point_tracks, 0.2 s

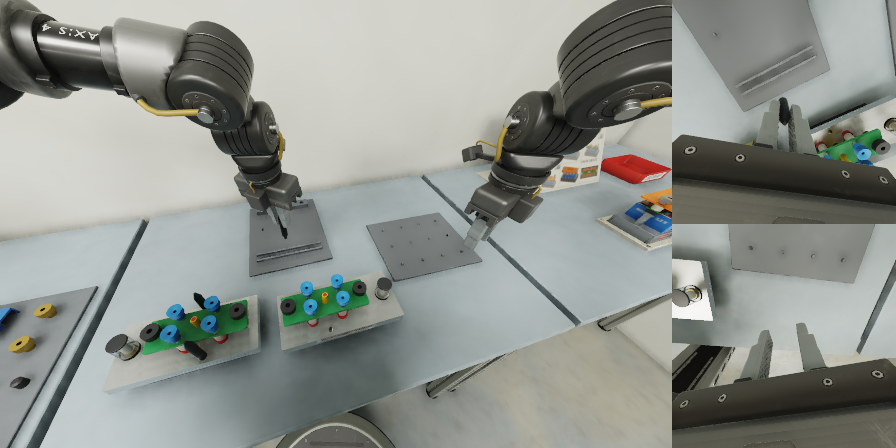R 267 26 425, 0 73 68, 83 -38 41, 30. L -119 -10 490, 6 62 78, 92 28 -29, 13. Base. Head 1 43. Camera 1352, 0 -73 -68
0: (509.6, 182.7, 0.343)
1: (468.2, 242.3, 0.414)
2: (483.5, 231.6, 0.435)
10: (263.7, 175.6, 0.396)
11: (286.9, 220.7, 0.486)
12: (274.3, 216.6, 0.495)
base: (0.000, 0.000, 0.000)
head: (0.020, 0.751)

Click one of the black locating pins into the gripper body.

0: (510.1, 182.9, 0.342)
1: (468.5, 242.5, 0.414)
2: (483.8, 231.7, 0.435)
10: (275.3, 186.6, 0.353)
11: (294.6, 232.6, 0.445)
12: (285.3, 230.7, 0.449)
head: (0.017, 0.750)
